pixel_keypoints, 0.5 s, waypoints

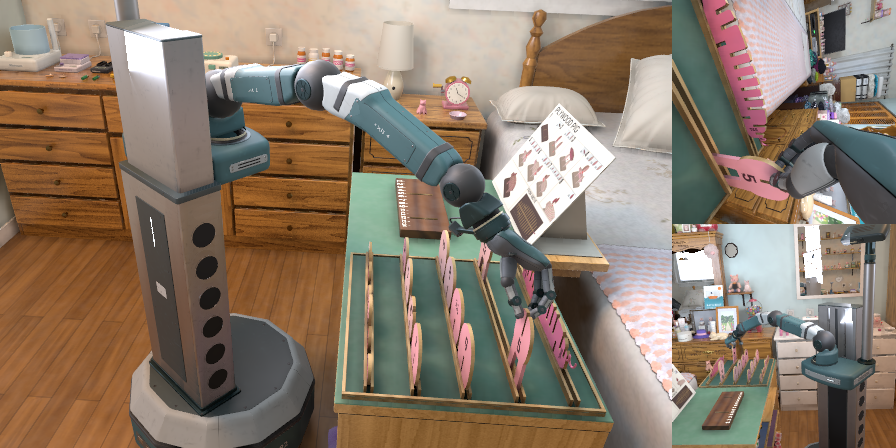R 319 147 915, -6 99 -15, 100 6 -2, 1, tips 15 39 124, 21 55 125, 4 55 125. Base. Camera 706, 3 -87 -49

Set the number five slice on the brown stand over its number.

R693483473688589472698590472t502515495i499491496m501494498 B500500500
